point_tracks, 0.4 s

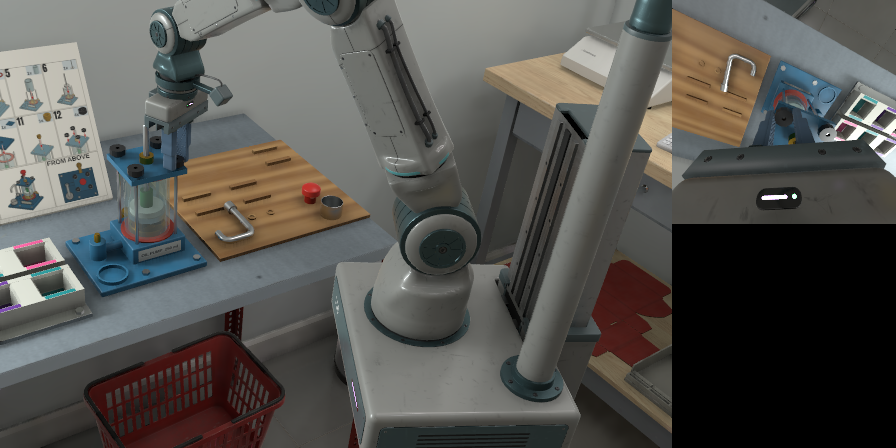R -266 -110 1390, -12 83 54, -43 45 -78, 25. Base. Camera 1750, 12 -83 -55
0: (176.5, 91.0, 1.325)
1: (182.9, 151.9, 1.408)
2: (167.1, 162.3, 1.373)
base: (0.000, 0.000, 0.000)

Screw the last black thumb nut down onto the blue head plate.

0: (176.9, 90.3, 1.325)
1: (184.4, 149.1, 1.414)
2: (166.4, 164.0, 1.366)
